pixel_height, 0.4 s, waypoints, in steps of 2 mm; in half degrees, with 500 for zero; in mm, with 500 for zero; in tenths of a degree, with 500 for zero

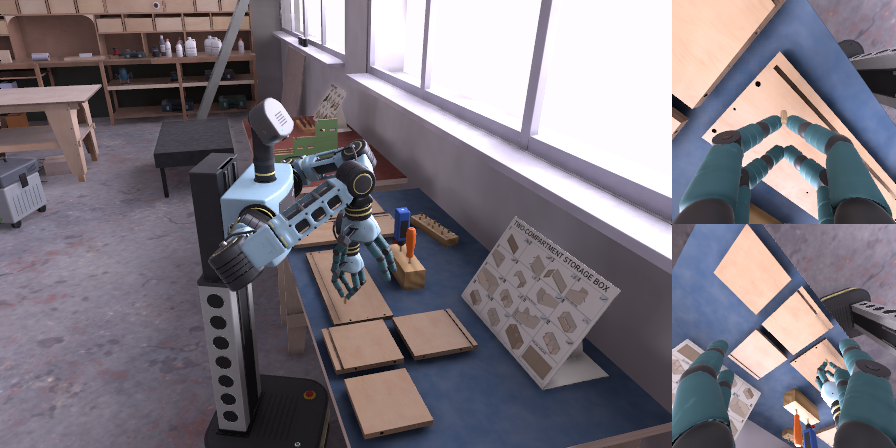R 61 581 991, 10 99 5, -88 7 47, 112, tips 19 -66 131, 19 66 131, -19 66 131, -19 -66 131. L 33 811 1235, -1 100 0, -86 0 51, 3, tips 19 10 131, 19 -10 131, -19 -6 130, -19 6 130. Base. Camera 1735, 0 43 90, 100 1 0

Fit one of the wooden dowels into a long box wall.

R362264577500500500500t500500500i500500500m500500500r500500500 L347290462500500500497t500495498i500508497m500505498r500495498 B512474497
